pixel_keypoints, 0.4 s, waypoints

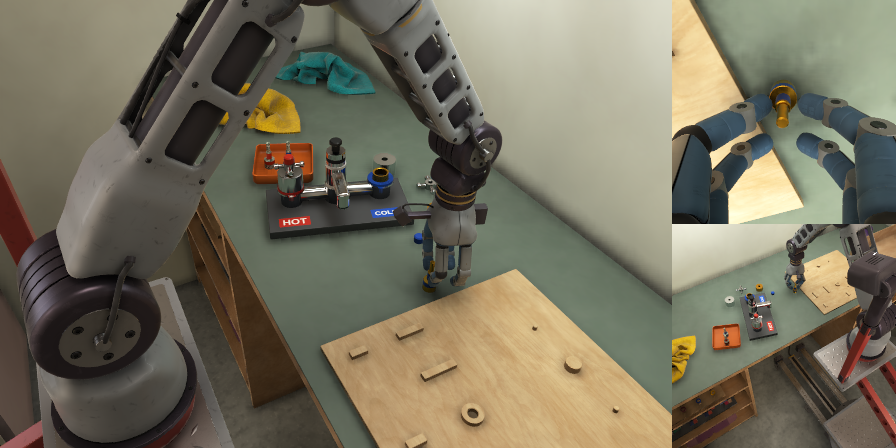R 178 79 927, 0 78 63, -9 -63 77, 20, tips 19 -16 146, 18 19 146, -18 18 146, -18 -18 147. Base. Camera 690, -1 -77 -64

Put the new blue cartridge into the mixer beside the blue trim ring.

R614488503606579509603564497t500508500i500493500m500493500r500508500 B500500500
